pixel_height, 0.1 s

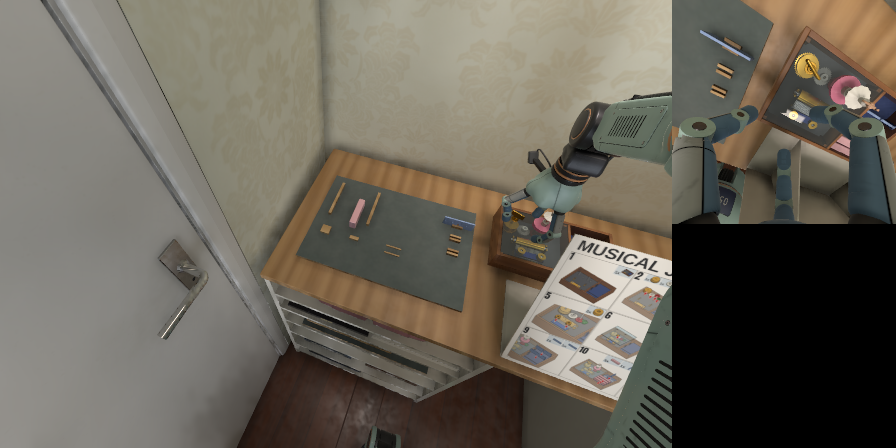R 430 563 401, 1 100 -1, 93 -1 -37, 66, tips 0 -41 146, 35 21 146, -35 20 145. Base. Camera 699, 0 82 58, 100 0 0

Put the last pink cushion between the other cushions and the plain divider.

R499214135500500501495t500502497i498499497m502499497
